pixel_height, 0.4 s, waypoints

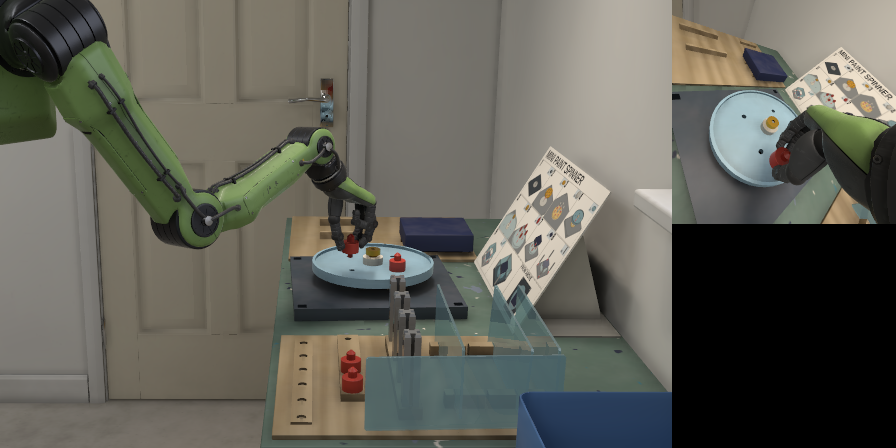R 32 497 1684, 0 100 -1, 79 1 61, 25, tips 14 27 125, 24 66 126, 6 68 125, -10 42 58. Base. Camera 627, 0 27 96, 100 -1 0

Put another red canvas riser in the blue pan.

R349230124500480500485t502509498i499495498m500496499r500501499 B500500500
